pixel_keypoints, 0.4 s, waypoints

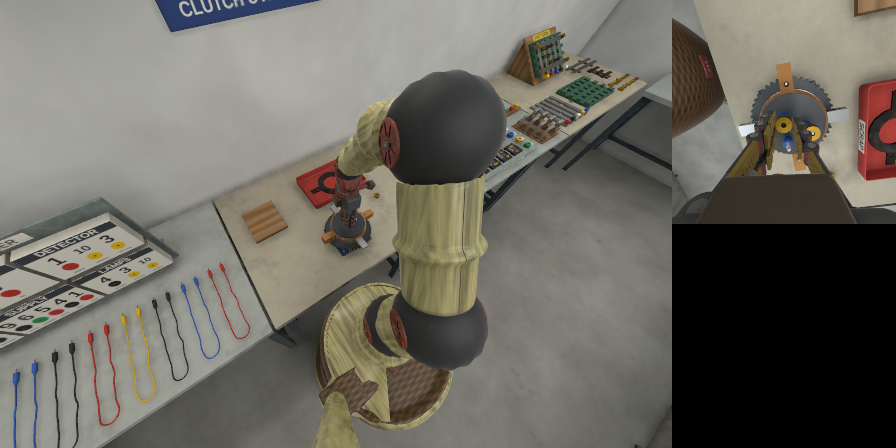R 37 -11 867, 0 54 84, -44 -76 48, 25. Camera 880, 0 -53 -85

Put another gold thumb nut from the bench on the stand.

R510465500506499503510490497
